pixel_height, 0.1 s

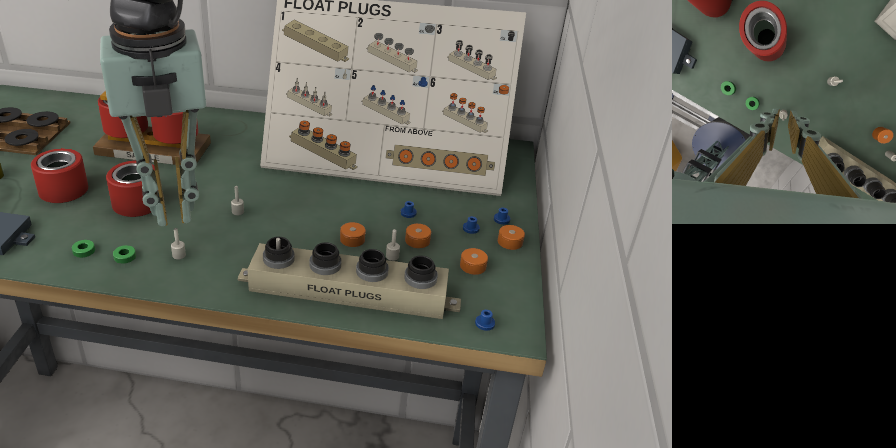R -222 575 844, 0 100 0, 97 0 25, 20. Base. Camera 661, 1 58 81, 100 -2 0

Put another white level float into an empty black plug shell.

R172207082500500500500 B500500500
